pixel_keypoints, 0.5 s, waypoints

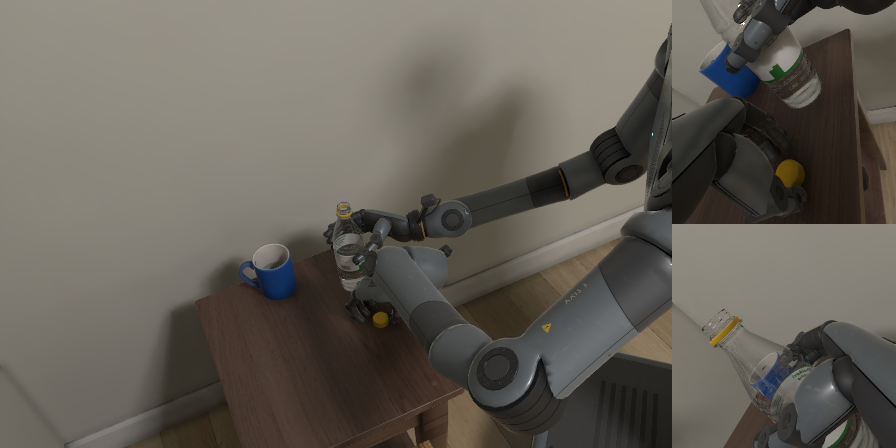R 18 45 1266, -76 60 -25, -59 -48 65, 74, tips 17 2 124, 28 92 125, 6 92 124, -17 91 121. L 90 176 1244, 12 74 67, 82 30 -48, 39, tips 17 -21 123, 26 -75 125, 6 -78 124, -15 -76 121. Camera 987, -13 -74 -66

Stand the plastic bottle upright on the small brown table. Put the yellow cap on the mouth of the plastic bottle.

R549483498516552502492522495t500505500i500490500m500490500r500490500 L541573504555641507536628501t500494500i500510500m500509500r500509500
